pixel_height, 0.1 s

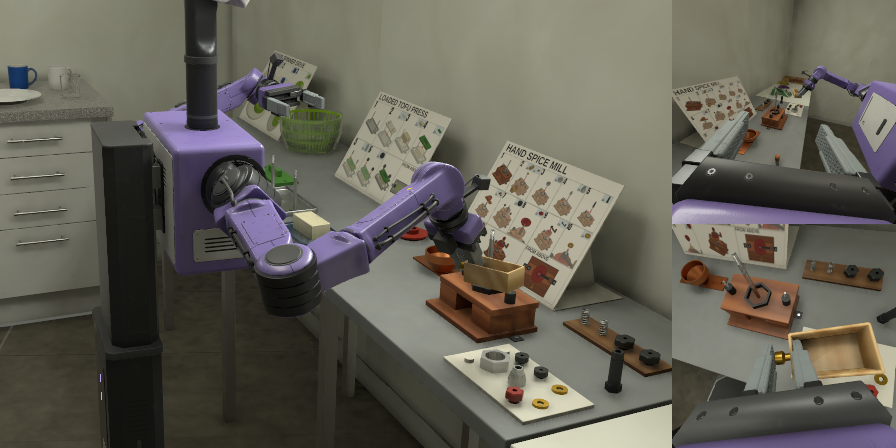R 265 597 1564, 38 81 44, 76 0 -65, 25. L -66 440 2166, 63 7 -77, -78 7 -63, 94. Base. Camera 784, 1 32 95, 100 -3 0

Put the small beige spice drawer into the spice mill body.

R448266162500454500475 L302105344 B500500500
